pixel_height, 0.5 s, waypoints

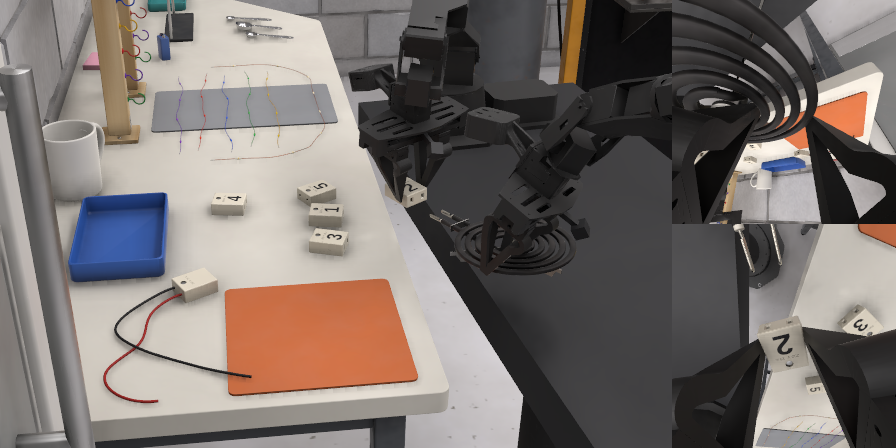R 91 565 1105, -6 99 10, -79 2 -61, 35. L 175 555 914, -44 89 13, -56 -15 -81, 41. Camera 639, 0 49 87, 100 0 0

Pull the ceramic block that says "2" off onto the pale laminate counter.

R304204057497450501490 L494257083500500500490
